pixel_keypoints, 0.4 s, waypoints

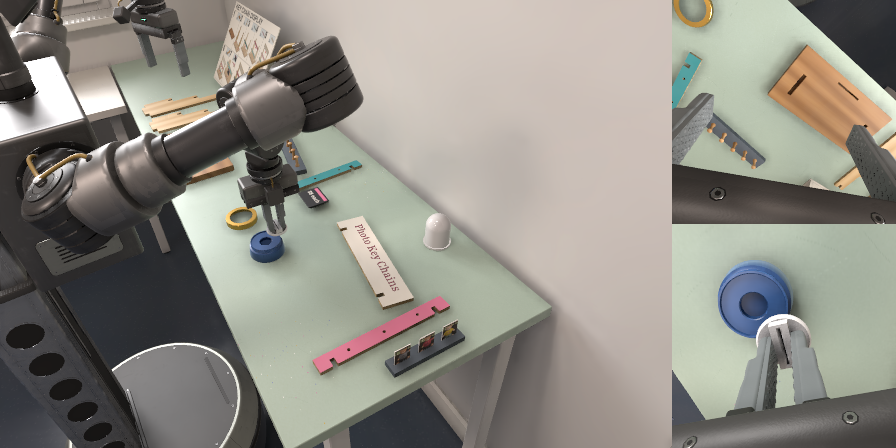R -128 -2 1004, 7 77 63, 90 -32 29, 13. L -384 -361 1078, 6 77 63, -80 -34 49, 110. Camera 710, -6 -77 -63

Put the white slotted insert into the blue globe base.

R417436524421507522433500521 L316180500
